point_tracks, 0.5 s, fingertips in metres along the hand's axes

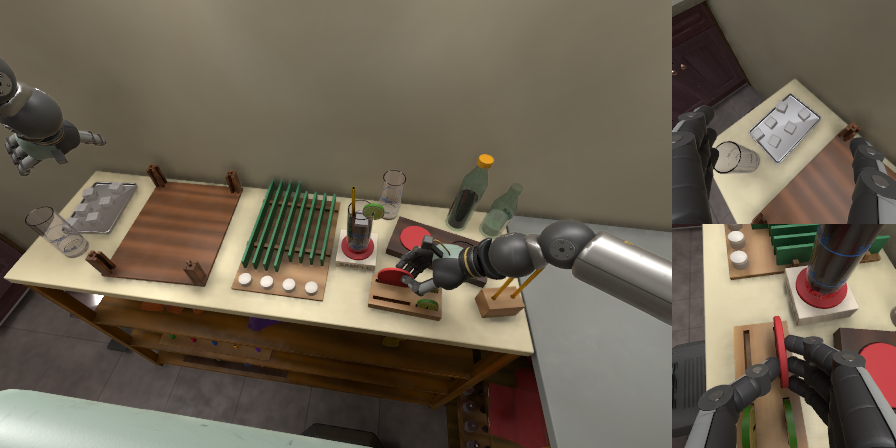R 163 113 725, -59 26 76, 29 -81 50, 2, tips 0 -11 145, 23 9 147, 0 9 147, -23 9 146. L -596 -159 699, -52 5 85, 77 -40 50, 126, tips 0 76 145, 23 -74 147, 0 -74 147, -23 -74 147. Base. Head 8 52. Camera 722, 0 -61 -79
0: (454.3, 264.7, 0.634)
1: (406.6, 277.7, 0.720)
2: (408.4, 268.9, 0.731)
3 thumb: (0.000, -0.011, 0.145)
4 index: (0.023, 0.009, 0.147)
5 middle: (0.000, 0.009, 0.147)
6 ring: (-0.023, 0.009, 0.146)
10: (46.6, 133.4, 0.597)
11: (97.9, 140.2, 0.735)
12: (17.1, 159.7, 0.663)
13 thumb: (0.000, 0.076, 0.145)
14 index: (0.023, -0.074, 0.147)
15 middle: (0.000, -0.074, 0.147)
16 ring: (-0.023, -0.074, 0.147)
base: (0.000, 0.000, 0.000)
head: (0.140, 0.908)

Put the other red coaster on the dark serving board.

0: (461.1, 242.5, 0.619)
1: (411.0, 257.9, 0.704)
2: (411.1, 249.3, 0.712)
3 thumb: (0.000, 0.001, 0.139)
4 index: (0.023, 0.002, 0.144)
5 middle: (0.000, 0.002, 0.144)
6 ring: (-0.023, 0.002, 0.144)
10: (46.5, 133.4, 0.597)
11: (97.8, 140.2, 0.735)
12: (17.1, 159.7, 0.663)
head: (0.143, 0.907)
